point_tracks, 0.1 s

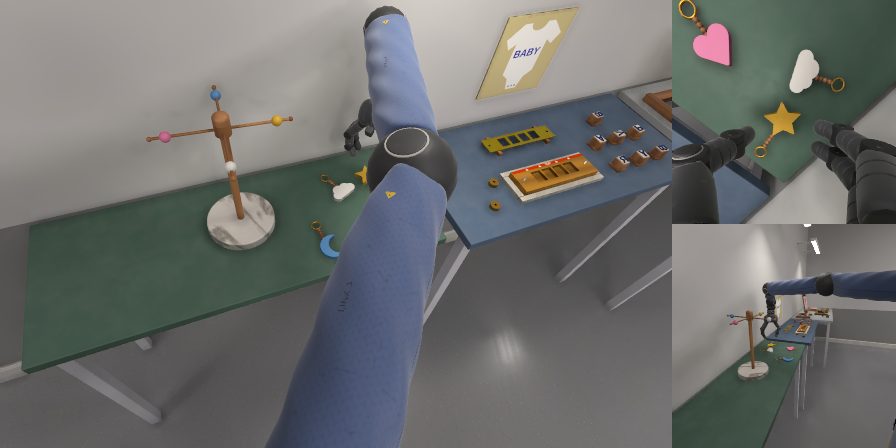R 97 -190 1103, -10 57 81, -87 -45 21, 75, tips 0 -49 176, 15 48 178, -15 48 178. Base. Camera 862, 6 -59 -80
0: (378.4, 119.6, 1.005)
1: (385.7, 160.9, 1.093)
2: (355.2, 146.7, 1.113)
3: (0.000, -0.049, 0.176)
4: (0.015, 0.048, 0.178)
5: (-0.015, 0.048, 0.178)
base: (0.000, 0.000, 0.000)

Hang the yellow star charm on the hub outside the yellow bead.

0: (377.0, 122.0, 1.015)
1: (384.3, 164.6, 1.097)
2: (356.6, 148.0, 1.127)
4: (0.015, 0.047, 0.178)
